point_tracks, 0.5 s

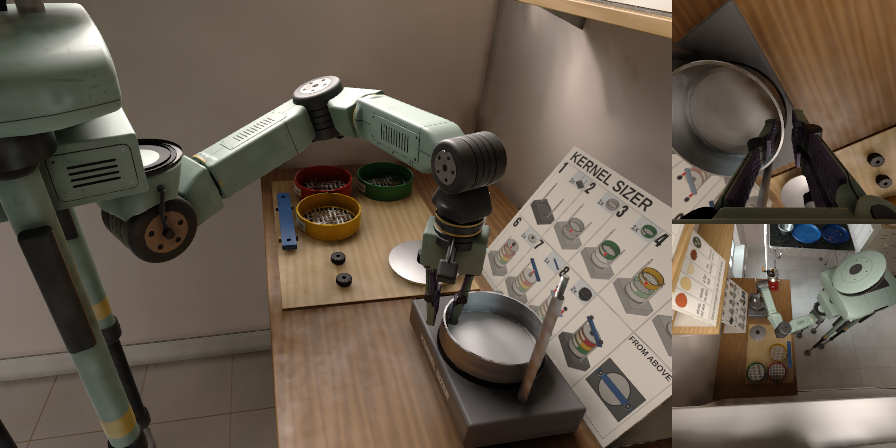R 166 131 695, 1 85 53, -94 -18 30, 20. Base. Camera 593, 1 -84 -54
0: (453.6, 244.4, 0.631)
1: (456.7, 312.0, 0.689)
2: (430.3, 305.8, 0.701)
base: (0.000, 0.000, 0.000)

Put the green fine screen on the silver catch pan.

0: (422.2, 198.3, 0.668)
1: (426.0, 266.0, 0.726)
2: (401.6, 260.4, 0.738)
